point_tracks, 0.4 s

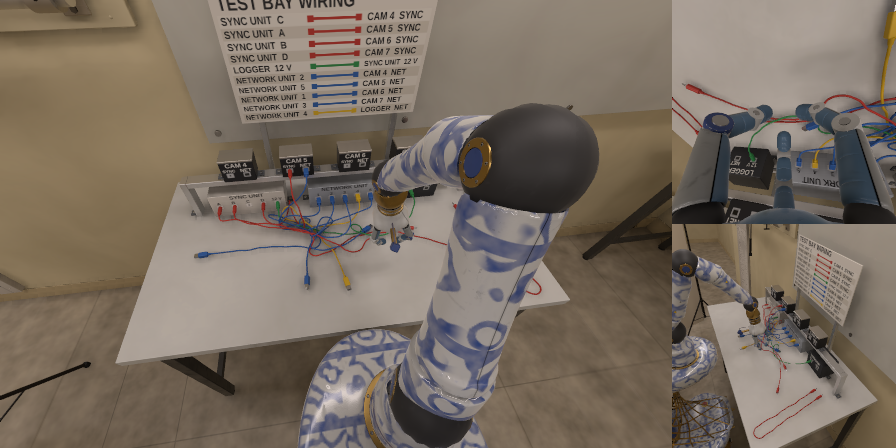R 152 33 768, 17 49 85, -86 -34 37, 32, tips 0 -24 146, 21 12 147, -21 12 146. Base. Head -8 50. Camera 1524, 0 -64 -77
0: (389.4, 211.9, 0.665)
1: (398.2, 238.1, 0.758)
2: (380.7, 231.4, 0.777)
3: (0.000, -0.024, 0.146)
4: (0.021, 0.012, 0.147)
5: (-0.021, 0.012, 0.146)
base: (0.000, 0.000, 0.000)
head: (-0.140, 0.872)

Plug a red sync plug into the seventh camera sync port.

0: (426.8, 213.2, 0.661)
1: (430.3, 246.9, 0.739)
2: (417.4, 234.1, 0.770)
